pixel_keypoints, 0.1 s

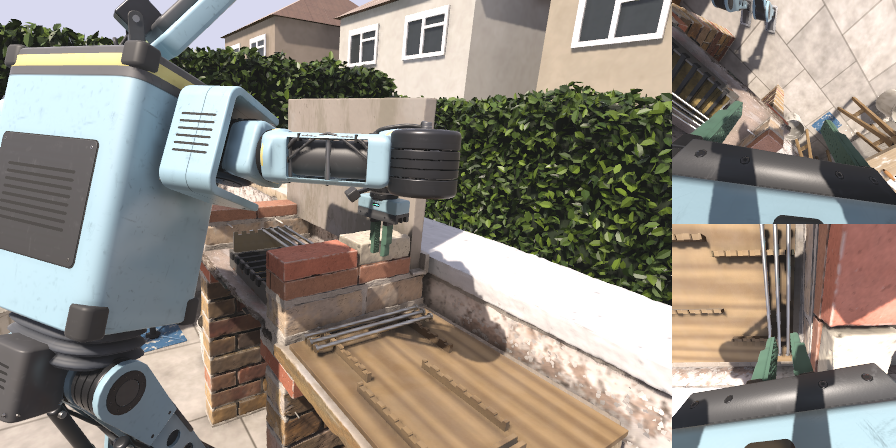R 100 57 928, -5 96 26, -69 -22 69, 19. L -568 -241 1198, -5 96 26, -91 -15 38, 110. Base. Camera 506, 5 -96 -26

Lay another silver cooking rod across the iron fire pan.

R555497485555578482544570488 L304313500
